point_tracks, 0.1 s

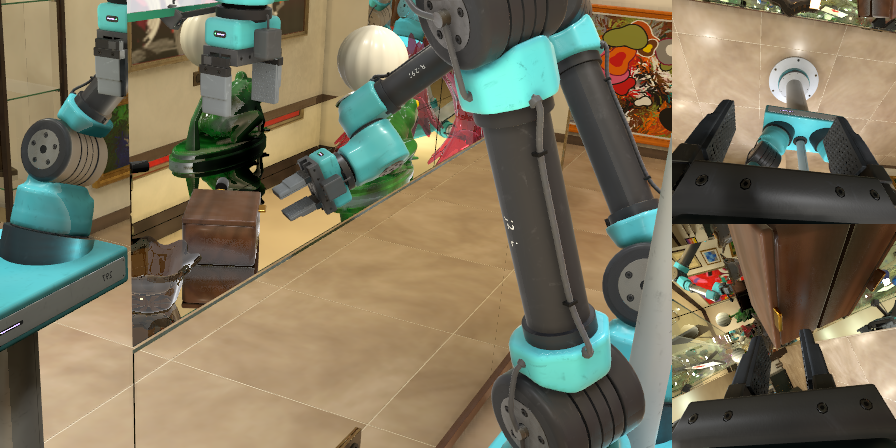R -83 -38 1574, -85 48 -21, 34 81 47, 34. L -121 -161 1187, -6 94 34, 51 -26 82, 94. Camera 589, 6 -94 -34
0: (345.9, 167.8, 1.599)
1: (280.1, 187.8, 1.561)
2: (291.7, 213.8, 1.587)
10: (243.2, 2.3, 1.147)
11: (266.1, 91.2, 1.234)
12: (213.3, 104.8, 1.141)

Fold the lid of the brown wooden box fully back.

0: (334.2, 169.4, 1.602)
1: (268.3, 189.4, 1.564)
2: (280.1, 215.3, 1.589)
